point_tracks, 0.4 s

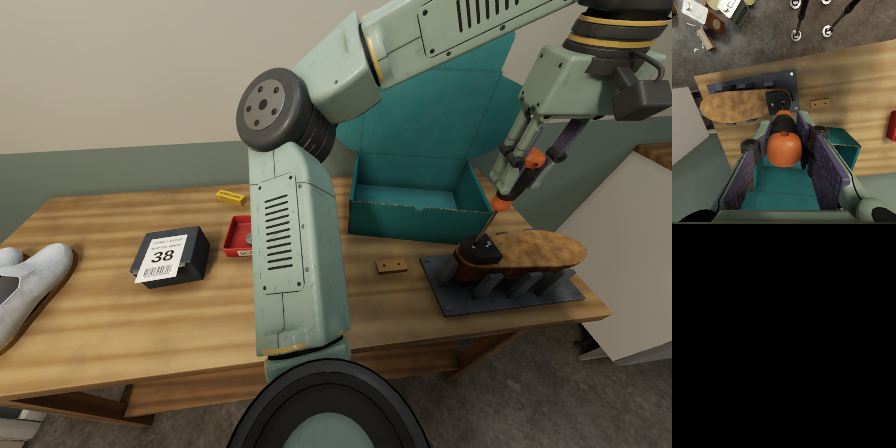R 260 -69 342, 2 68 73, -100 -2 5, 31. Base. Head -4 46. Camera 499, 0 -69 -72
0: (580.2, 79.6, 0.254)
1: (537.6, 174.5, 0.341)
2: (500.3, 174.1, 0.343)
base: (0.000, 0.000, 0.000)
head: (-0.068, 0.804)

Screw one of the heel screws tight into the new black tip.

0: (577.3, 82.2, 0.258)
1: (532.0, 182.4, 0.334)
2: (503.7, 167.9, 0.359)
head: (-0.071, 0.802)
